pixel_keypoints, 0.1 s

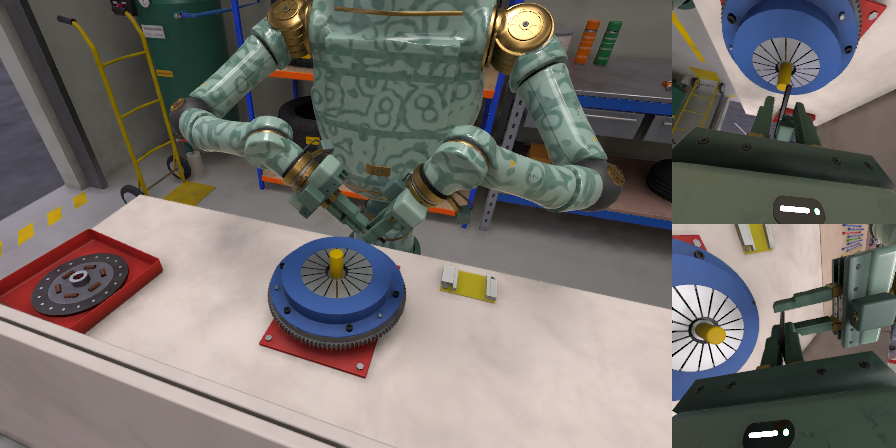R 41 -1 671, 74 65 15, 57 -51 -65, 6. L 68 11 678, -57 51 64, -35 56 -75, 28. Base. Camera 642, -1 -80 -60

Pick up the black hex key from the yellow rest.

R471431500518502498525493503 L584450499533520496541495502 B500500500
